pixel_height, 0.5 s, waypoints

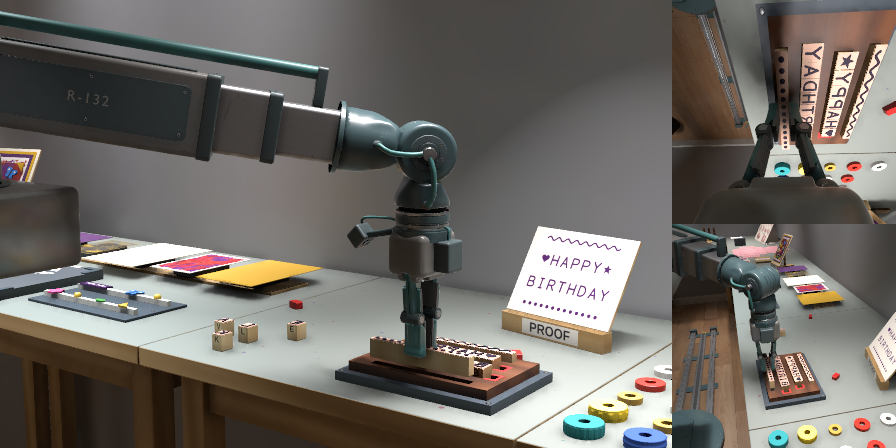R 100 320 1150, 0 100 0, 61 0 79, 11. Base. Camera 381, 0 15 99, 100 0 0

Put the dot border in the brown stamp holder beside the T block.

R420347054504500505496 B500500500
